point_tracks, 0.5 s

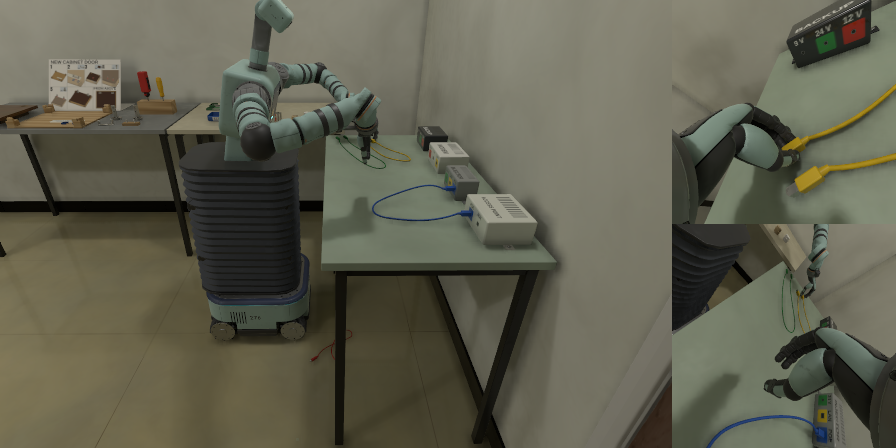R 90 -201 1162, 10 87 48, 13 -49 86, 26, tips 13 20 105, 20 59 105, 6 59 105. L 165 -387 1743, 15 94 30, -81 29 -51, 8, tips 13 -29 104, 20 -50 105, 5 -50 105. Base. Camera 1343, 0 -87 -50
0: (362.1, 117.5, 1.104)
1: (364.1, 159.7, 1.142)
2: (365.0, 154.5, 1.182)
3: (0.013, 0.020, 0.105)
4: (0.020, 0.059, 0.105)
5: (0.006, 0.059, 0.105)
10: (367.8, 111.3, 1.707)
11: (368.7, 138.9, 1.736)
12: (373.3, 137.8, 1.750)
13: (0.013, -0.029, 0.104)
14: (0.020, -0.050, 0.105)
15: (0.005, -0.050, 0.105)
base: (0.000, 0.000, 0.000)

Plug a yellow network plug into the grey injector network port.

0: (361.5, 117.0, 1.112)
1: (364.0, 159.0, 1.147)
2: (364.5, 154.1, 1.188)
10: (367.8, 110.3, 1.705)
11: (369.4, 137.8, 1.735)
12: (372.7, 137.0, 1.745)
13: (0.014, -0.040, 0.100)
14: (0.019, -0.044, 0.103)
15: (0.005, -0.044, 0.103)
